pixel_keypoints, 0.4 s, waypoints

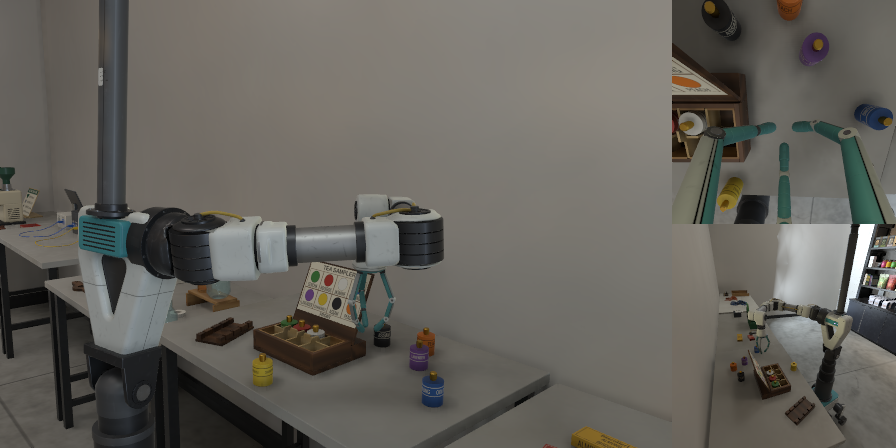R 80 254 1435, -1 99 16, 24 16 -96, 28, tips 0 -20 199, 18 10 200, -18 11 199. Base. Camera 610, 1 -99 -16

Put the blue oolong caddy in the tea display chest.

R590602410585674410592683412t500500500i499500500m499500500 B500500500
